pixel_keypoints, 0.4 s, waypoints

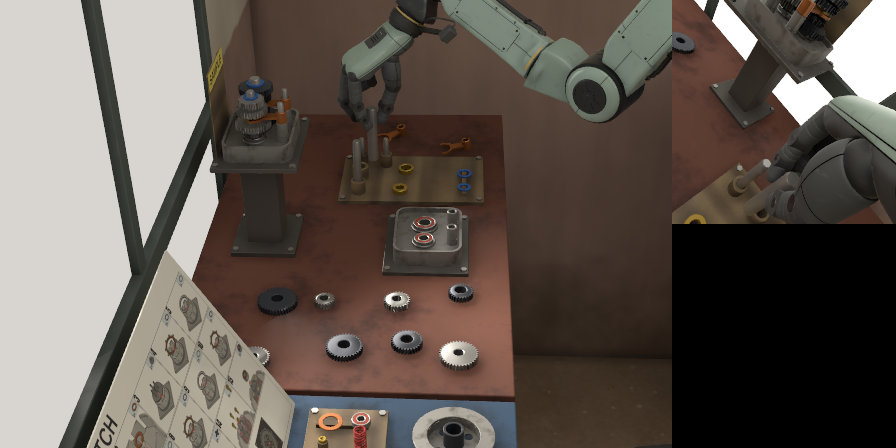R 65 -189 1975, 5 83 55, -97 18 -18, 8, tips 19 43 149, 31 69 150, 8 70 149, -14 52 68. Base. Camera 1079, -5 -83 -55

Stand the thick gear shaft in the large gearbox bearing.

R581286445587382447576385447t502515495i498491497m499494497r500500500 B500500500
